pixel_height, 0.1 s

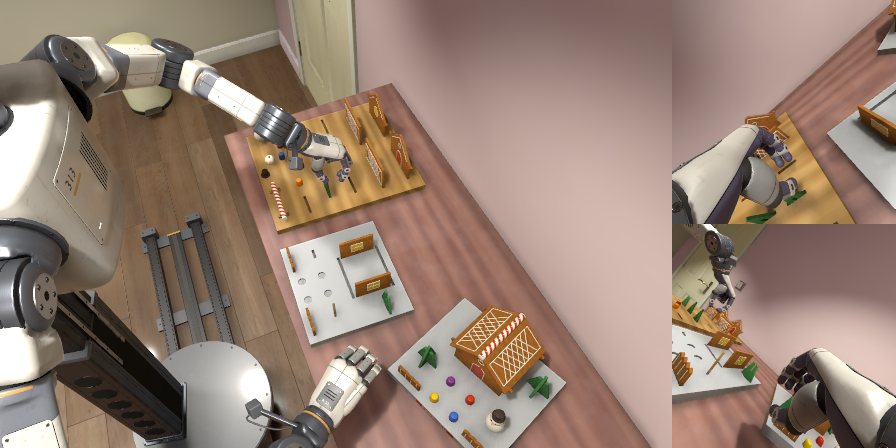R -33 959 361, 38 74 56, 43 -67 60, 30, tips 15 24 124, 21 69 126, 4 69 125, -12 70 122, -27 72 109. L -75 951 829, 2 100 0, -96 2 -27, 22, tips 15 -28 124, 23 -65 125, 6 -65 125, -10 -40 66, -22 -39 59. Base. Camera 1070, -6 81 59, 100 7 0

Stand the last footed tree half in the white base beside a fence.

R354364112500500500501t500499500i500499500r500501500l500500500 L324160118500500501501t501501500i500500500m500500500r500500500l500500500 B500500500
